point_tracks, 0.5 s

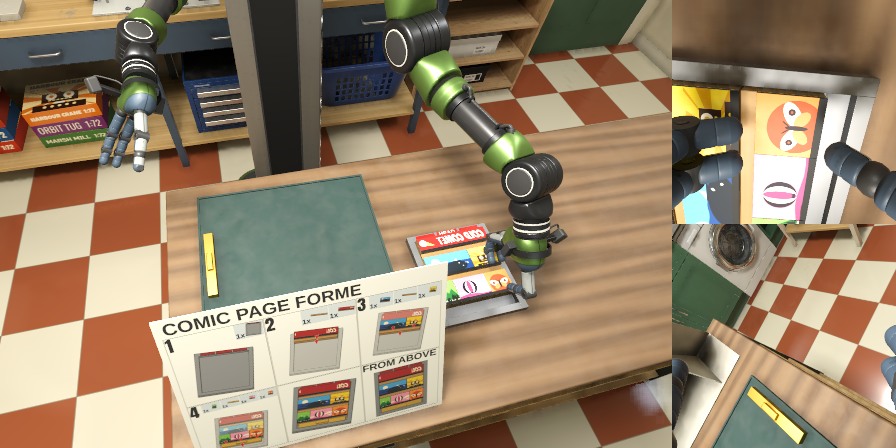R -386 -115 756, -22 98 1, -70 -16 69, 126, tips 0 -75 146, 12 74 147, -12 74 147. L 339 104 846, -3 56 83, 24 81 -53, 48, tips 0 33 130, 12 -32 131, -12 -32 131. Base. Camera 794, 4 -56 -83
0: (137.4, 95.5, 0.755)
1: (138.0, 162.2, 0.705)
2: (110.1, 157.7, 0.807)
3: (0.000, -0.075, 0.146)
4: (0.012, 0.074, 0.147)
5: (-0.012, 0.074, 0.147)
10: (525.5, 243.5, 0.746)
11: (508.7, 288.7, 0.828)
12: (493.7, 259.5, 0.864)
13: (0.000, 0.033, 0.130)
14: (0.012, -0.032, 0.131)
15: (-0.012, -0.032, 0.131)
base: (0.000, 0.000, 0.000)

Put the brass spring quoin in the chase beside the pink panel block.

0: (137.5, 95.6, 0.755)
1: (138.1, 162.3, 0.705)
2: (110.1, 157.7, 0.807)
10: (527.2, 242.1, 0.742)
11: (510.1, 287.7, 0.823)
12: (494.9, 258.4, 0.859)
